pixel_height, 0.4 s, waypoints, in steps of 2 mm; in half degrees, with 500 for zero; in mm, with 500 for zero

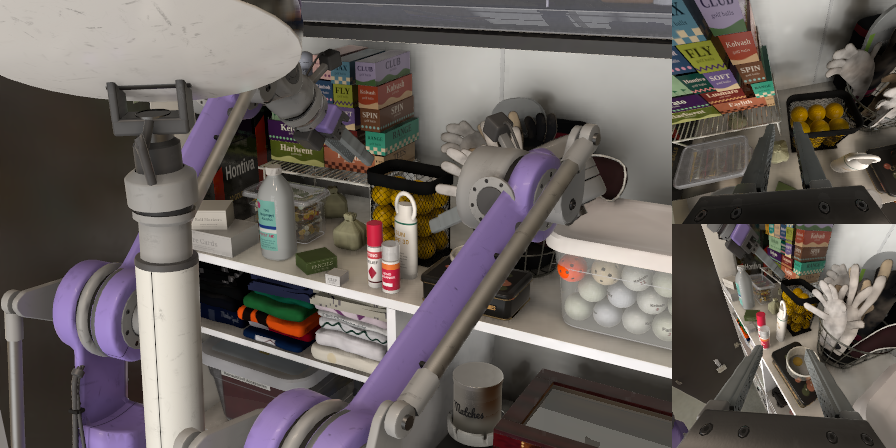R 146 397 1029, -31 50 81, 93 0 36, 61. L 17 379 1275, 49 66 57, 76 0 -65, 26. Camera 1779, -2 36 93, 100 4 0

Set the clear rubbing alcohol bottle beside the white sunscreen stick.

R461219691500500500500 L260156705516518484511
